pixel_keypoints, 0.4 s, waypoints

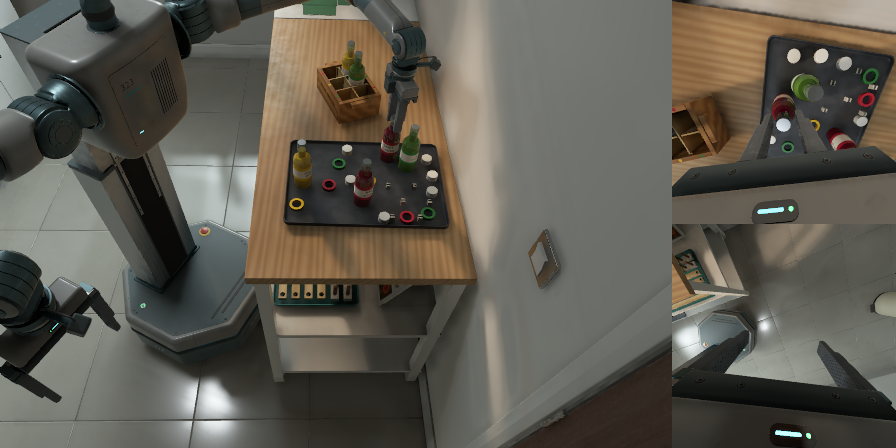R -432 228 794, -4 59 81, -45 71 -54, 128. L 173 -301 1380, -4 60 80, 28 78 -56, 42. Base. Camera 1941, 4 -59 -80

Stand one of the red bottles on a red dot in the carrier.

R217655500279644500215756500 L563299502558352510555345494 B500500500
